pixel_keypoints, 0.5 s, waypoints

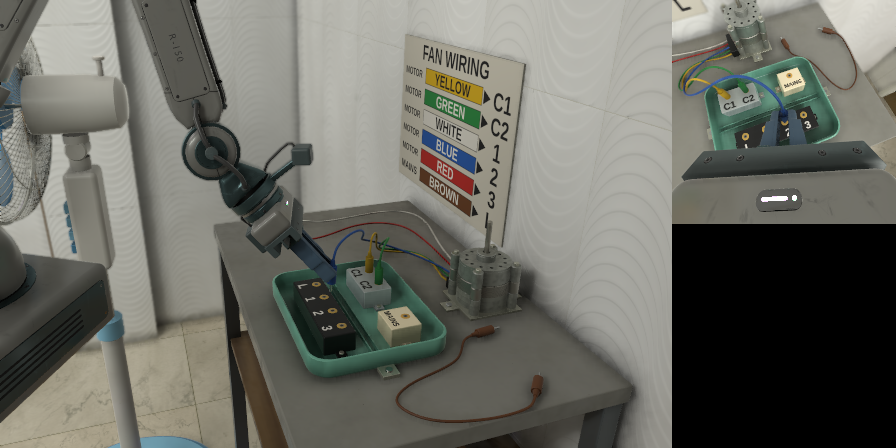R -14 62 825, 65 70 30, 3 37 -93, 11. Base. Camera 491, 0 -92 -40

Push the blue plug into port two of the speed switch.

R426505515489583505489593519 B500500500
